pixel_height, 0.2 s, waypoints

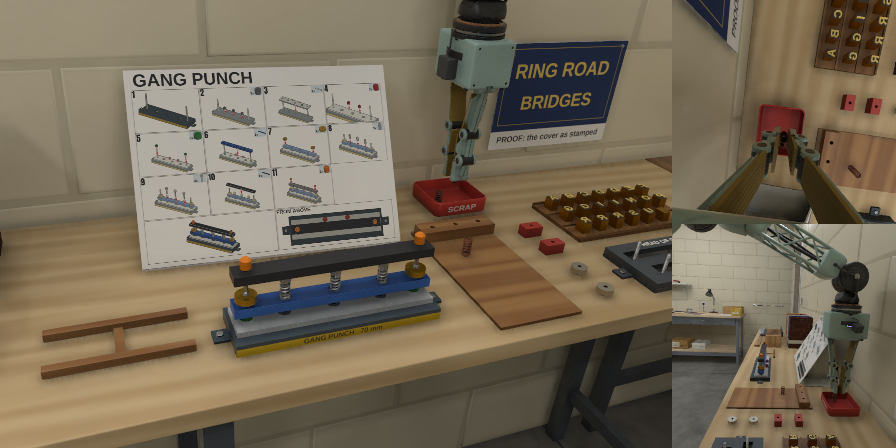R 251 451 1078, 0 100 0, 36 0 -93, 13. Camera 533, 3 48 88, 100 -6 0

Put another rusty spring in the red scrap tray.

R454178057500500500487
